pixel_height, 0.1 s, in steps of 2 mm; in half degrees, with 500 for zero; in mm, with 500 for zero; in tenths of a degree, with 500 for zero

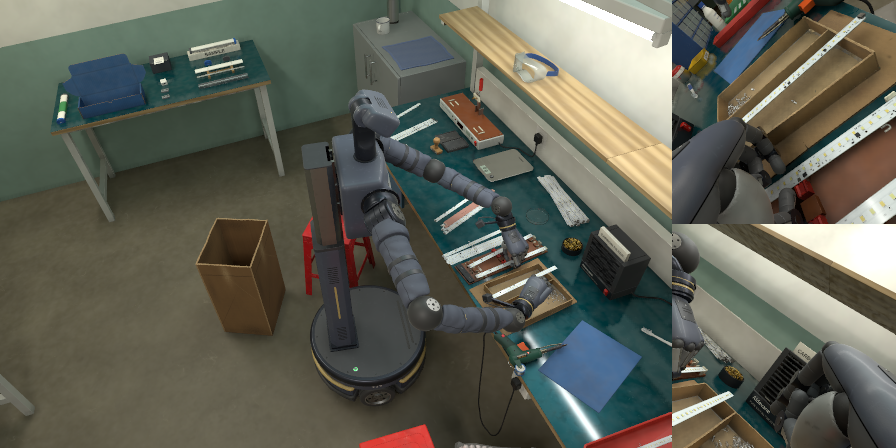R 526 1402 1080, 48 71 52, 47 -71 53, 0, tips 21 44 80, 17 48 124, 6 43 74, -10 41 66, -22 39 60. L 502 1523 1288, 3 100 -5, -36 6 93, 7, tips 18 -31 107, 18 -63 108, 7 -43 74, -10 -40 65, -22 -40 58. Base. Camera 2293, -7 70 71, 100 10 0

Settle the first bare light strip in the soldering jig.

R537286446t500500500i500500500m500500500r500500500l500500500 L510261390t500500500i500501500m500500500r500500501l500500501 B500500500
